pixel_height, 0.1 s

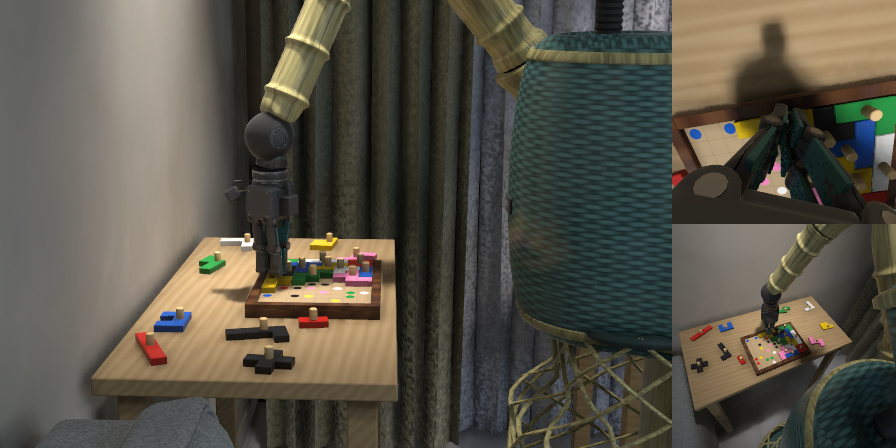R -116 448 1654, 0 100 0, 50 0 87, 5. Camera 502, 0 22 98, 100 0 0

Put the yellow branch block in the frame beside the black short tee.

R271263053500500500515
